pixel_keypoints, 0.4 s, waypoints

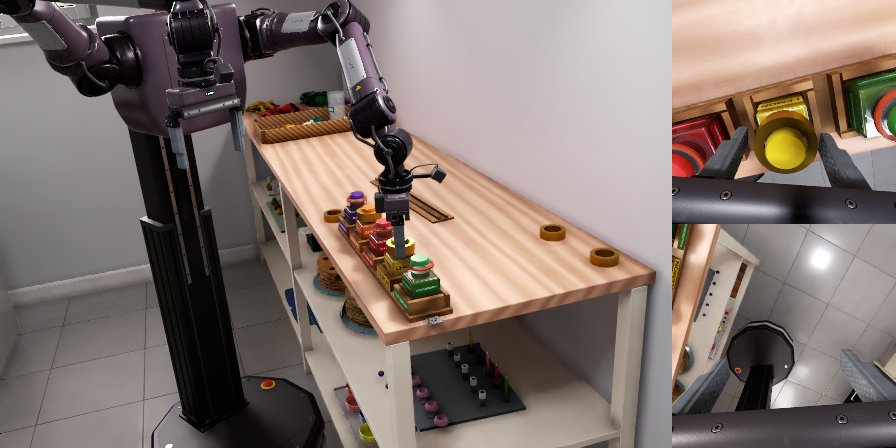R -219 -126 1144, 10 93 37, -70 32 -63, 110. L 133 42 1350, 10 93 37, -8 37 -92, 70. Base. Camera 639, -10 -93 -36

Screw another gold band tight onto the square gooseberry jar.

R364291500 L558418487562514488561489488 B500500500
